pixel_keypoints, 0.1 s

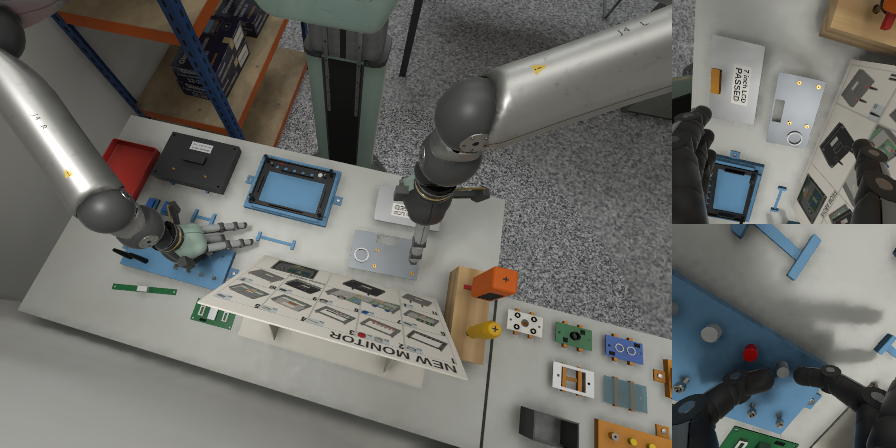R -302 72 797, 17 28 94, 89 -45 -2, 15, tips 0 -17 129, 23 102 129, 0 16 131, -23 102 129. L 152 -7 642, 3 34 94, -7 94 -34, 126, tips 0 76 145, 23 -74 147, 0 -74 147, -23 -74 147. Base. Camera 789, -2 -35 -94

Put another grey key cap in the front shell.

R344526500369547500380539500t500502500i500500500m500498500r500500500 L591454500 B500500500
